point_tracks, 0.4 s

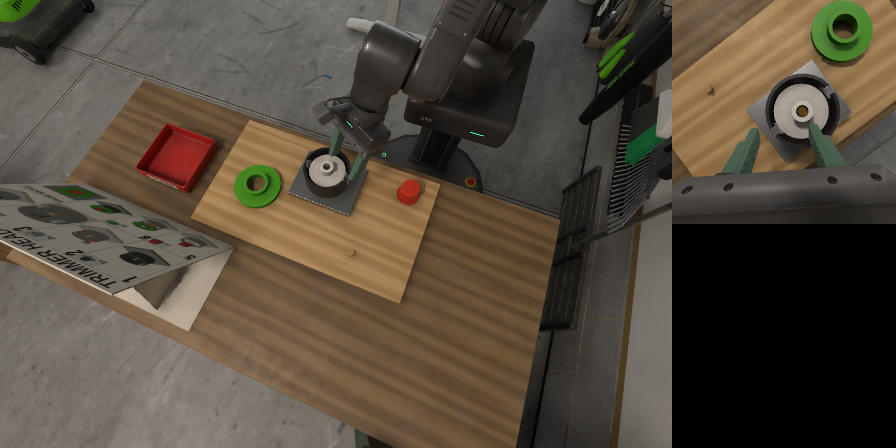R 18 -125 641, -23 50 83, -57 -76 30, 58. Camera 676, -3 -35 -94
0: (362.1, 113.7, 0.541)
1: (355.3, 174.7, 0.629)
2: (332.8, 147.4, 0.653)

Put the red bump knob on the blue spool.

0: (418.7, 124.3, 0.539)
1: (402.4, 183.6, 0.628)
2: (380.6, 154.6, 0.652)
